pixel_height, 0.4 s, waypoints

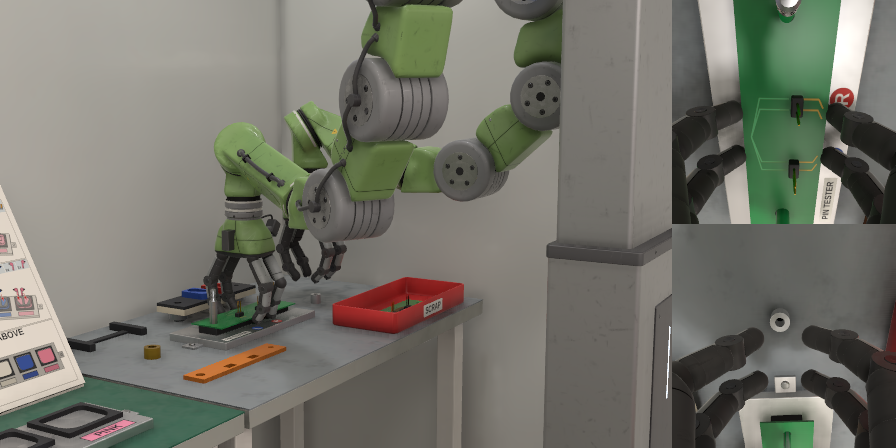R -44 348 1733, 1 100 -1, 84 -1 -54, 26, tips 18 -21 146, 18 21 146, -18 20 146, -18 -20 146. L -146 376 1571, 0 100 0, 84 0 -54, 56, tips 19 36 147, 18 -36 146, -18 -36 146, -18 36 147. Base. Camera 407, 0 15 99, 100 0 0

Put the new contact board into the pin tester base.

R309271058500500501502t500499501i500501500m500502500r500498500 L245309030500500500509t500505500i500495500m500495500r500505500 B500500500
